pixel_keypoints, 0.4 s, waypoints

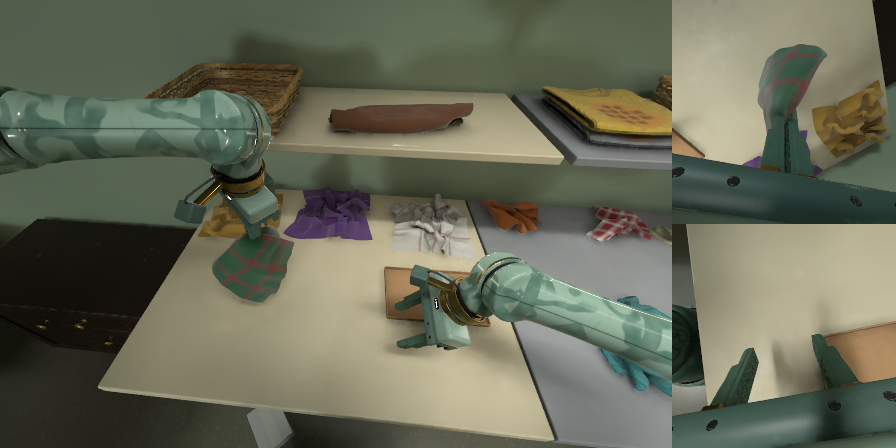R 129 191 502, -49 52 70, 8 -77 63, 60. L -151 11 476, -13 59 80, -67 -64 36, 2. Base. Head 6 46. Camera 1406, 0 -70 -72

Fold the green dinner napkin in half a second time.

R616619500 L403430493410495495416505500
